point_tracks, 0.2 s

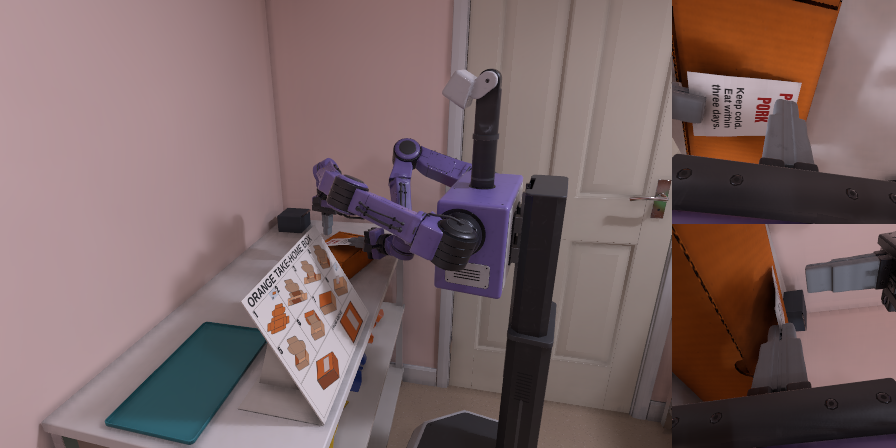R 60 60 1484, -73 -3 68, -17 -96 -23, 0. L -29 23 1506, 1 94 35, -85 -17 49, 0. Base. Camera 671, -4 -94 -34
0: (380.5, 242.9, 1.402)
1: (352.9, 243.4, 1.486)
2: (351.9, 237.8, 1.482)
10: (326.1, 196.7, 1.464)
11: (324.3, 229.2, 1.511)
12: (329.2, 230.3, 1.501)
base: (0.000, 0.000, 0.000)

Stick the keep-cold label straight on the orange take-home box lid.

0: (381.3, 245.7, 1.403)
1: (353.7, 246.0, 1.488)
2: (352.7, 240.5, 1.483)
10: (328.8, 203.2, 1.489)
11: (327.0, 235.1, 1.536)
12: (331.8, 236.1, 1.526)
